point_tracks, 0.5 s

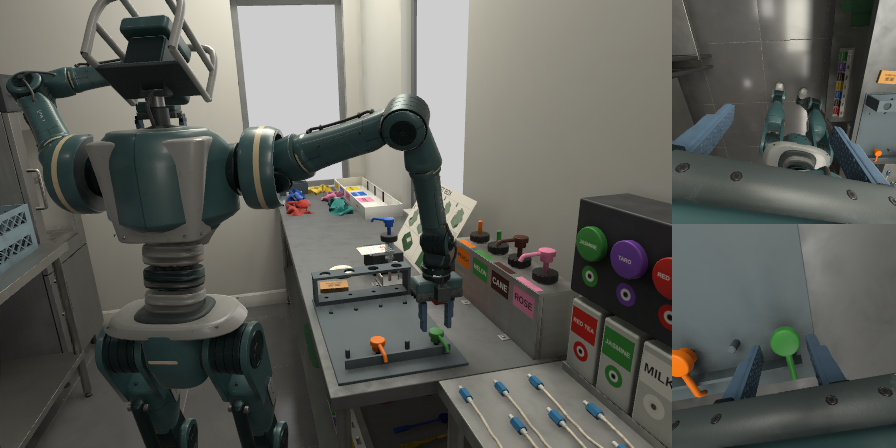R 239 239 1043, 5 96 27, 98 -10 17, 50. L -489 -225 1243, 5 96 28, 100 -2 -9, 110. Base. Camera 595, -5 -96 -28
0: (435.3, 276.3, 1.010)
1: (420.8, 324.8, 1.037)
2: (448.5, 320.8, 1.049)
10: (156.7, 100.4, 1.210)
11: (185.6, 143.1, 1.237)
12: (141.8, 144.9, 1.249)
base: (0.000, 0.000, 0.000)

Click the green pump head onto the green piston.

0: (435.0, 284.4, 1.016)
1: (420.6, 332.5, 1.043)
2: (448.1, 328.4, 1.055)
10: (156.7, 100.4, 1.210)
11: (185.5, 143.1, 1.237)
12: (141.8, 144.9, 1.249)
